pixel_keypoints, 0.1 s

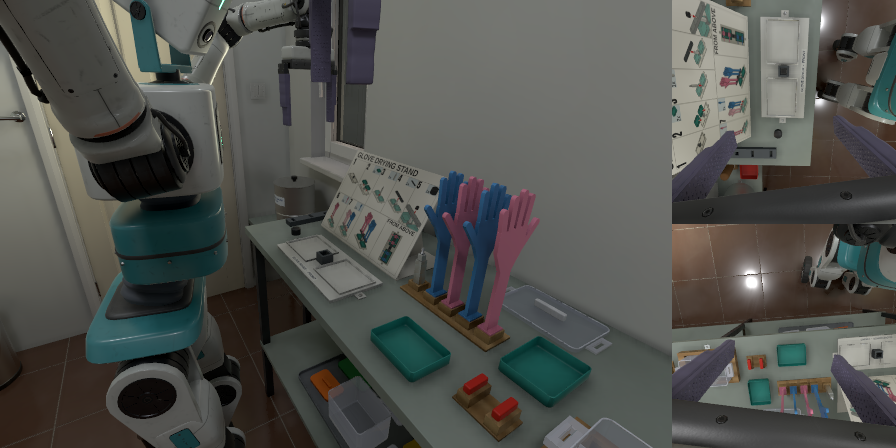R 1 -169 378, -2 92 39, -30 -38 88, 128. L -69 -275 894, -1 92 39, -76 24 -60, 128. Base. Camera 497, 2 -92 -39

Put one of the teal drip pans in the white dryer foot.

R503106499525270499483273499 L472267499449345500495340500 B500500566
